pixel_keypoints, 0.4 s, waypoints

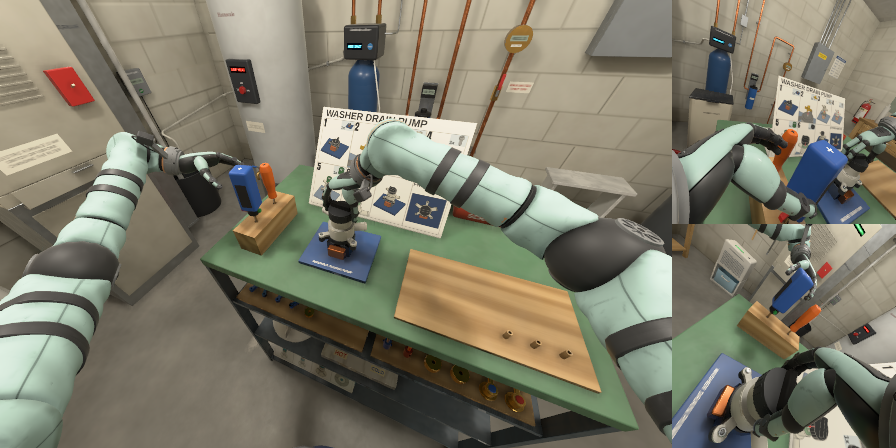R 12 -29 530, 3 73 68, -77 -42 49, 61, tips 13 2 105, 20 75 106, 5 75 105. L -252 -113 554, 81 59 -5, -46 57 -68, 70, tips 13 2 105, 20 -80 105, 5 -81 105. Base. Head 10 32. Camera 478, -3 -73 -68

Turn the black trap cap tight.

R503409502519483525488476479t500502500i499498500m500497500 L357386501379443496410416505t500500500i500499500m500500500 B500500500
